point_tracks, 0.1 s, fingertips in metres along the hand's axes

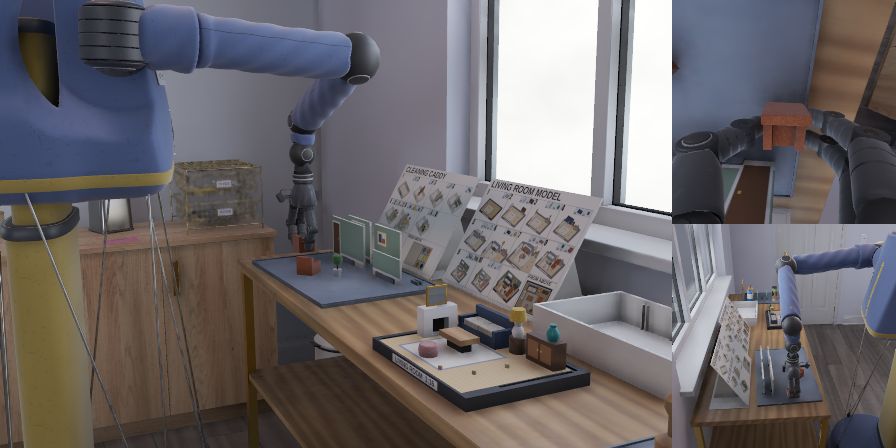R -96 54 2255, 1 98 19, -44 -17 88, 43, tips 0 -33 176, 15 32 178, -15 33 178. Base. Camera 508, -2 -98 -18
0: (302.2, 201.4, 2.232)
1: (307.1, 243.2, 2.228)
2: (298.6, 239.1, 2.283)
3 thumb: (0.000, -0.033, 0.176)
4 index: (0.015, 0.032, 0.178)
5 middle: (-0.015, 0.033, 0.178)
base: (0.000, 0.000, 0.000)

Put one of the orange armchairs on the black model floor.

0: (302.4, 196.8, 2.229)
1: (306.3, 238.2, 2.231)
2: (299.8, 235.2, 2.273)
3 thumb: (0.000, -0.020, 0.173)
4 index: (0.015, 0.023, 0.175)
5 middle: (-0.015, 0.023, 0.175)
